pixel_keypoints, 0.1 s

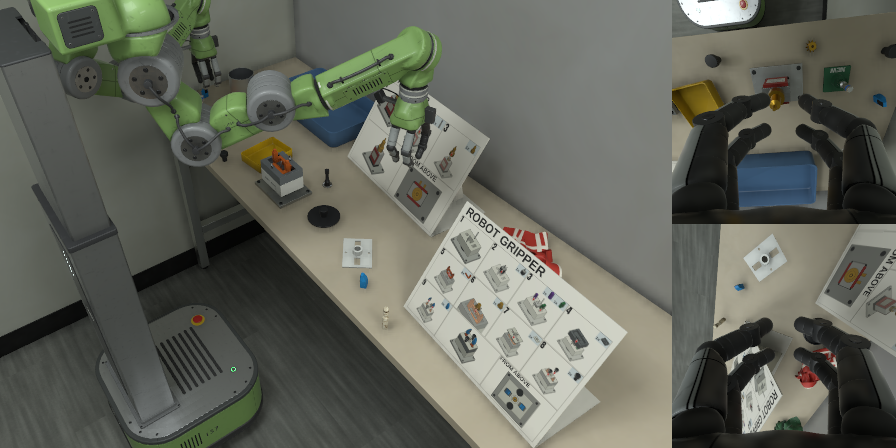R 160 -154 1356, 0 74 68, 56 -56 61, 21, tips 18 -18 147, 18 18 147, -18 18 147, -18 -18 147. L -391 -438 1858, 2 74 68, -49 -58 65, 27, tips 18 21 146, 18 -22 146, -18 -22 147, -18 21 147. Base. Camera 1124, -1 -74 -68

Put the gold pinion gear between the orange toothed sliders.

R574327500565404498575388501i500500500m500499500r500500500 L361229504363279504371290503t500500500i500500500m500500500r500500500 B500500500
